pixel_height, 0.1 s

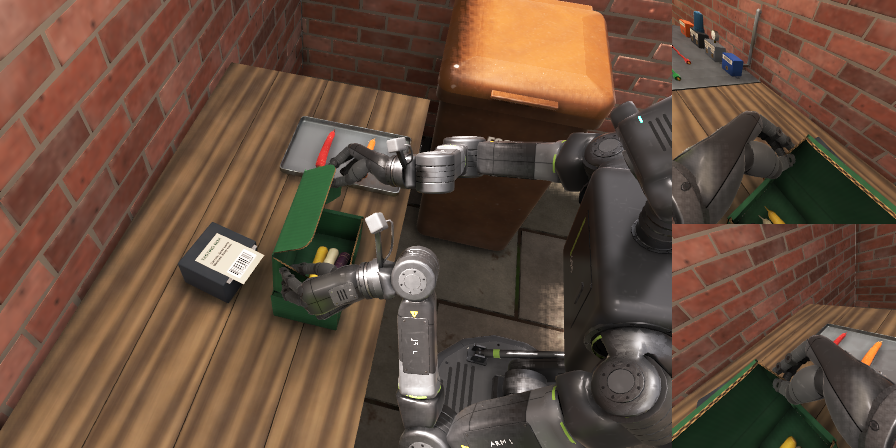R 6 760 671, -81 54 -22, -28 -2 96, 0, tips 17 38 124, 26 53 127, 6 50 123, -10 42 56, -22 41 51. L -52 758 454, -60 53 59, 71 2 70, 0, tips 17 -39 124, 25 -55 127, 5 -51 124, -10 -43 56, -22 -42 51. Base. Camera 935, 3 80 60, 100 -3 0

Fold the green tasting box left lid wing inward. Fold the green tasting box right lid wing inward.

R331190163502501508500t500516494i495486495m500499500r500500500l501500500 L301273164502499508500t501485495i496513495m500503498r500501500l500500500
